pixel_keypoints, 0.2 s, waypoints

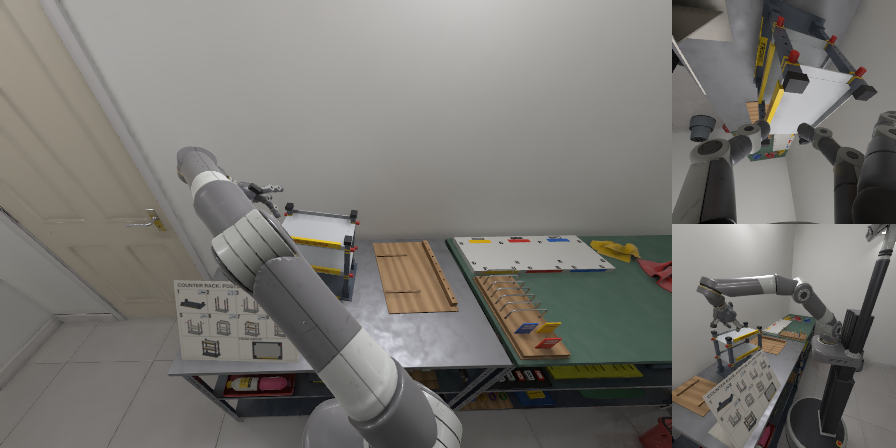R -213 -15 789, 55 49 68, -9 -77 63, 36, tips 0 -31 176, 30 122 159, 0 29 178, -30 124 157. Base. Camera 906, 0 -77 -64

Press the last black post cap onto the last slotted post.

R395470477427506474426486487t500500500i500504496m500500500 B500500500
